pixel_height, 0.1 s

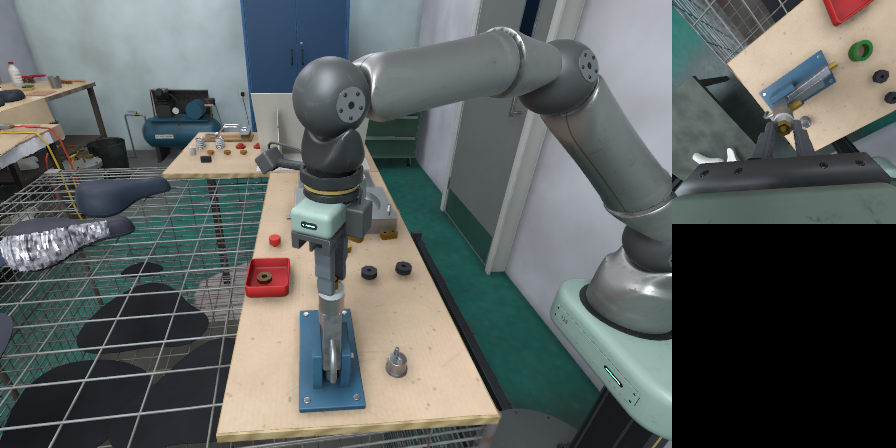R 0 294 381, 2 100 0, 41 -1 91, 25. Base. Camera 494, 1 49 87, 100 -2 0

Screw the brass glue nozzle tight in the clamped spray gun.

R331276200499449501500 B500500500
